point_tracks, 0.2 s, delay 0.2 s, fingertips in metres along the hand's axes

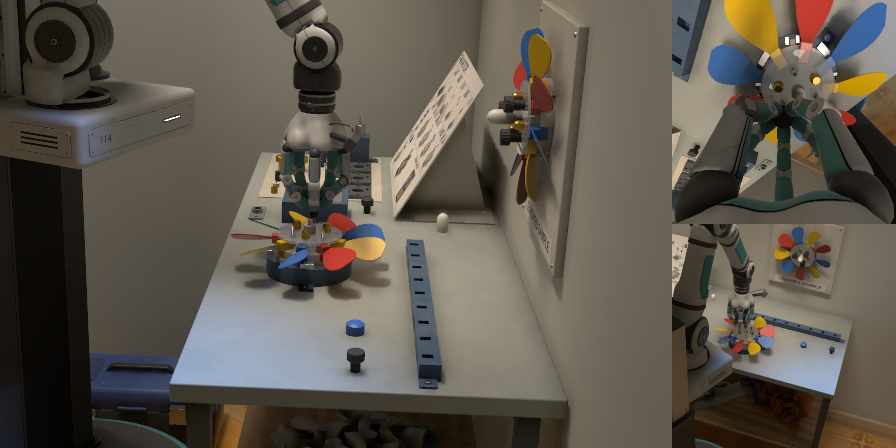R -36 -39 1729, -3 95 31, -95 -13 29, 17, tips 0 -17 146, 15 -5 146, 9 13 146, -10 14 146, -17 -5 146. Camera 614, 3 -95 -31
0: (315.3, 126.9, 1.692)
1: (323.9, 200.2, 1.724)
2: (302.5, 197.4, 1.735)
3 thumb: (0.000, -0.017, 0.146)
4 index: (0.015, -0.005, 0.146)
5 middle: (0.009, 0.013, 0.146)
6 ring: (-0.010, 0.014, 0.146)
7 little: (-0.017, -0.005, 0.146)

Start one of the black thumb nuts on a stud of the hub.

0: (315.3, 129.5, 1.693)
1: (319.7, 202.1, 1.727)
2: (306.7, 200.4, 1.734)
3 thumb: (0.000, -0.005, 0.139)
4 index: (-0.003, 0.001, 0.135)
5 middle: (-0.002, -0.002, 0.135)
6 ring: (0.001, -0.001, 0.135)
7 little: (0.000, 0.000, 0.136)
